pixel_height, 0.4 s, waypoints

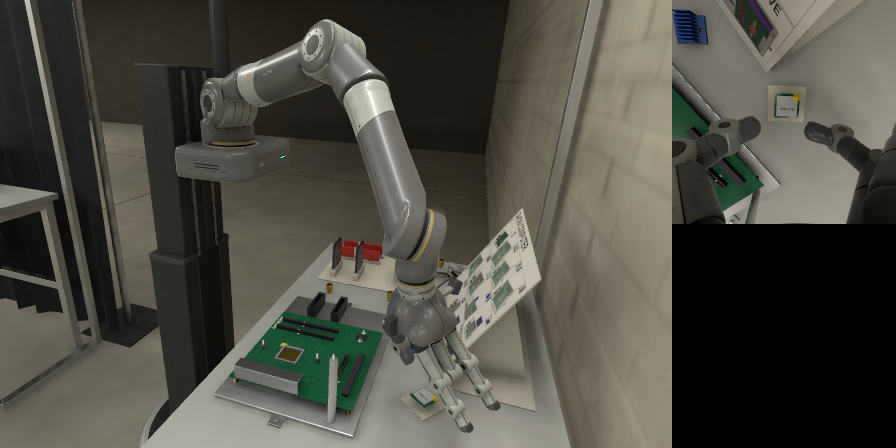R 170 489 593, 17 98 11, 54 0 -84, 46, tips 0 -37 162, 30 125 157, 0 32 161, -30 125 157. Base. Camera 566, 1 34 94, 100 -3 0

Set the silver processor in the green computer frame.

R426379061498500503498t500502496i500500500m500500499r500500500 B500500500
